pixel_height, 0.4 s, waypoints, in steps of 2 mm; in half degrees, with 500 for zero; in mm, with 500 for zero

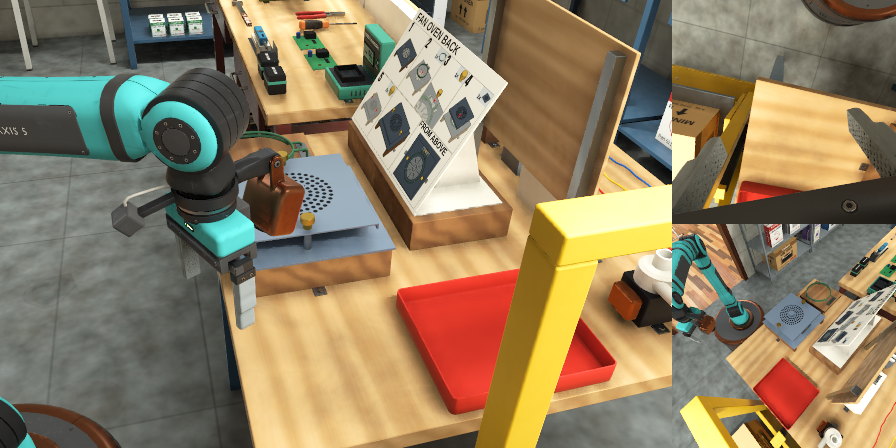R -127 519 575, 1 100 0, -67 0 74, 104. Camera 1649, 2 59 81, 100 -3 0

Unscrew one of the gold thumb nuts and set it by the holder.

R246259554508585485484
